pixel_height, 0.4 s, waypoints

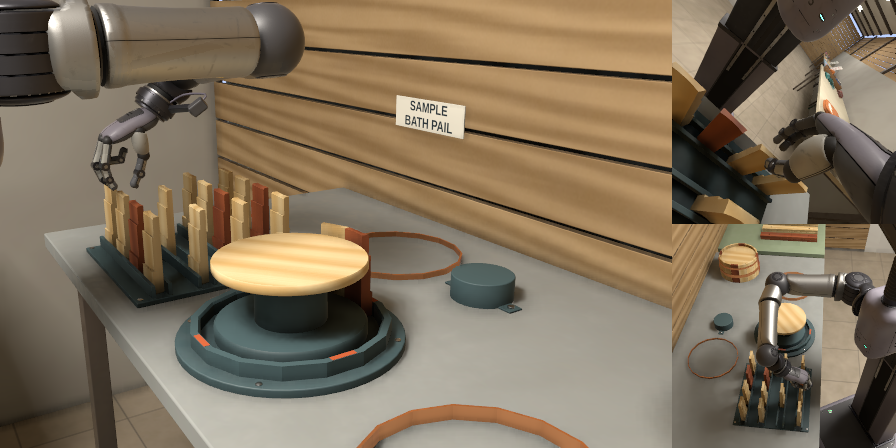R -327 249 1038, -6 100 -4, -87 -7 -49, 20, tips 13 23 104, 20 56 105, 6 55 105, -8 34 55. Base. Camera 380, 0 29 96, 100 0 0

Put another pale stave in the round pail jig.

R122193112500495500501t499500500i500500500r500500499 B500500500
